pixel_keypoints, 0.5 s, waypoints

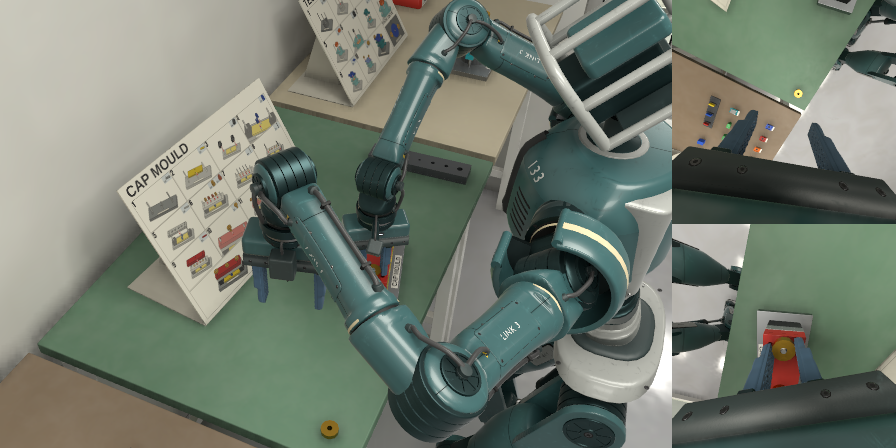R 67 81 1311, -1 75 67, -99 10 -12, 28. L -62 98 993, -1 73 68, 99 11 -11, 68. Base. Camera 1046, 1 -74 -68

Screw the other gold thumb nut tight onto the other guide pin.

R539492500552562500520567500 L451510501 B499500500
